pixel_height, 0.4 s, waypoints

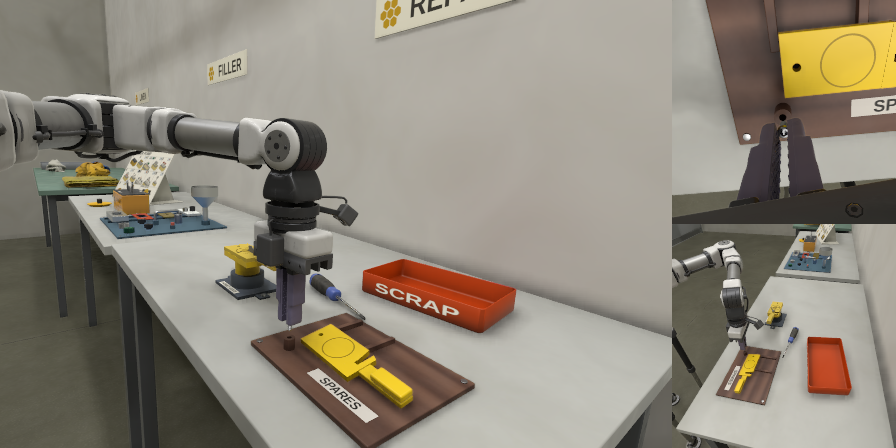R -55 224 500, -1 100 0, 70 1 -71, 8. Base. Camera 285, 1 19 98, 100 -4 0

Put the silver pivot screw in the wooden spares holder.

R289323045499500501492 B500500500
